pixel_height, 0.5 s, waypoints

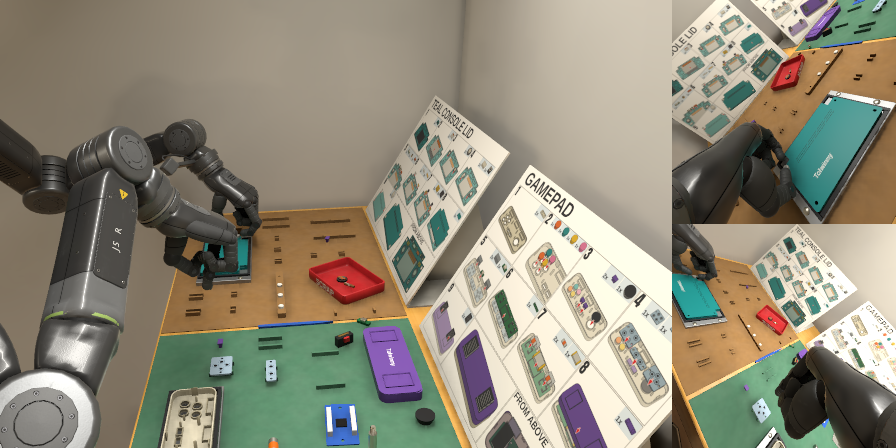R -180 407 725, 0 100 0, 83 0 56, 0, tips 21 44 80, 17 47 124, 6 43 74, -10 40 66, -22 38 60. L -203 518 1112, 0 100 0, -96 0 27, 4, tips 18 -34 106, 18 -61 108, 6 -44 74, -10 -40 66, -22 -40 59. Base. Camera 538, 0 41 91, 100 1 0

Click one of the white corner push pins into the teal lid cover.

R207282130501500500500t500500501i500500500m500500500r500500500l500500500 L238234021500500500496t499496500i500505500m500500500r500500500l501500500 B500500500
